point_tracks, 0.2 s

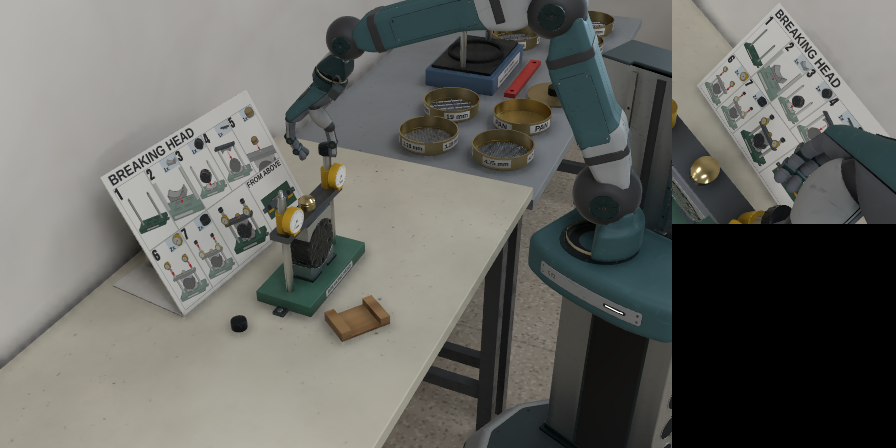R -39 -139 1594, 24 84 48, -91 2 41, 46, tips 17 13 125, 21 74 126, 4 75 125. Base. Camera 1013, -5 -83 -56
0: (298.3, 92.3, 1.536)
1: (330.6, 149.1, 1.580)
2: (299.2, 151.1, 1.608)
3: (0.017, 0.013, 0.125)
4: (0.021, 0.074, 0.126)
5: (0.004, 0.075, 0.125)
base: (0.000, 0.000, 0.000)

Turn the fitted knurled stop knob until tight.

0: (289.5, 93.4, 1.537)
1: (320.8, 150.1, 1.582)
2: (292.1, 152.1, 1.607)
3: (0.019, 0.019, 0.125)
base: (0.000, 0.000, -0.001)
